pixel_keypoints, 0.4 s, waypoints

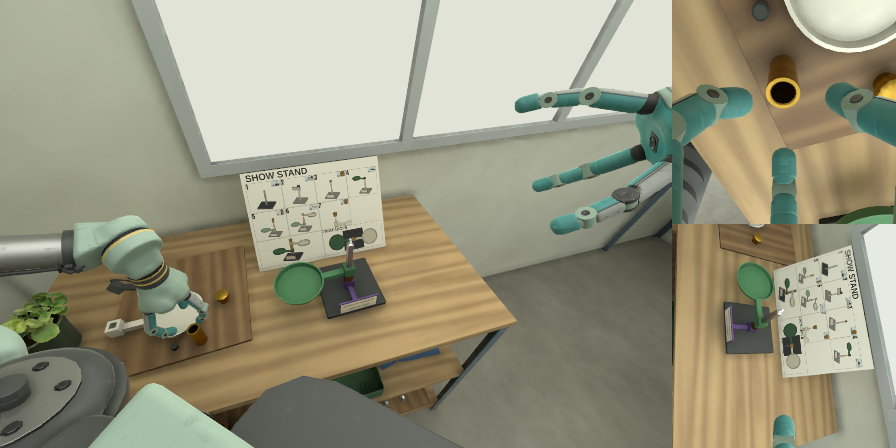R 253 -65 324, -80 22 56, 19 -79 58, 142, tips 0 -82 147, 71 41 147, -71 41 147. L -336 208 594, 1 74 67, -48 -59 65, 51, tips 0 38 147, 27 -16 147, -27 -16 147. Base. Head 25 42. Camera 1522, 0 -74 -67

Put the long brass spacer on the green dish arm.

R856356506727496505691360504 L326595515349626504351657521t500490498i493504498m508505498 B500500500 E501500
